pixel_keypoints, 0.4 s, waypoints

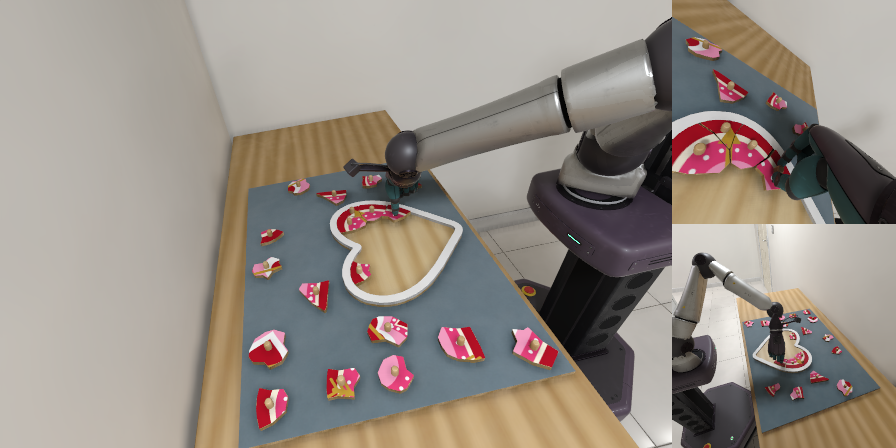R 142 -41 826, 12 75 65, 8 -66 75, 1, tips 16 35 125, 16 58 126, 6 45 64, -10 42 58, -22 41 53. Base. Camera 561, -11 -76 -64

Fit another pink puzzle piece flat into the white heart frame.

R558410508557477511558472504t501509497i501492497m500500500r500499501l501499501 B500500500
